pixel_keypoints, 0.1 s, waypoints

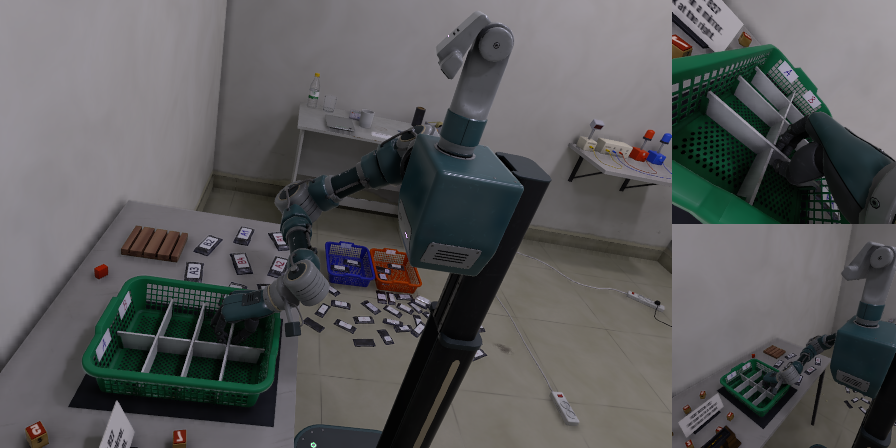R -227 244 988, -37 74 56, -93 -26 -28, 10, tips 14 33 124, 23 59 125, 6 58 125, -10 42 58, -22 41 52. Base. Camera 784, 21 -85 -49

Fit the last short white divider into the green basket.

R410588477404648480387643478t500498500i500504500m500503500r500499505l501498505 B499500500
